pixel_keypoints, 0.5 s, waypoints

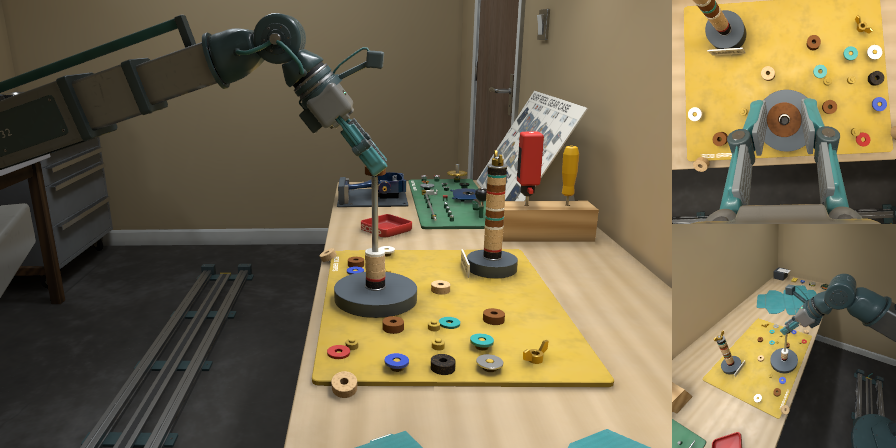R 60 -97 903, 62 76 20, -7 31 -95, 32. Base. Camera 424, -3 -95 -30

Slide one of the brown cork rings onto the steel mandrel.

R490386526538470520538481530 B500500500
